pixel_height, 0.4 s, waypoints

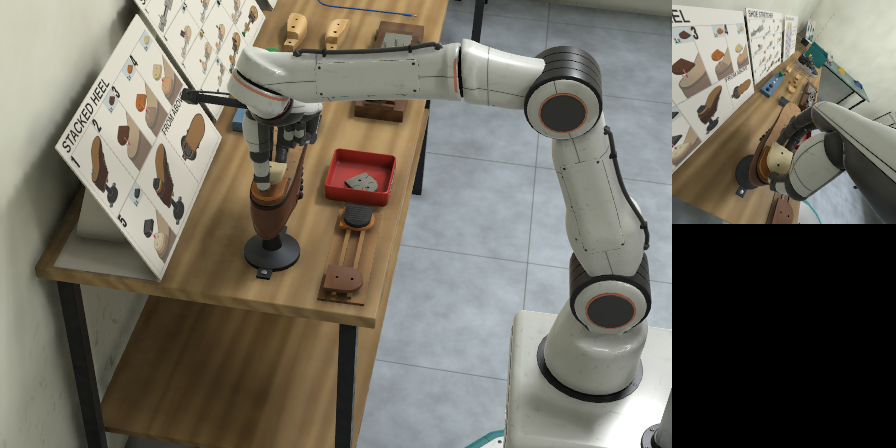R -82 1128 1452, -1 100 -1, 17 1 98, 51, tips 21 29 176, 33 101 178, 9 102 178, -14 61 79, -31 59 72. Camera 1329, 2 65 76, 100 -2 0

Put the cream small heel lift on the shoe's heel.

R268172191500502500485t501512498i499493499m500494499r500500500l501500500
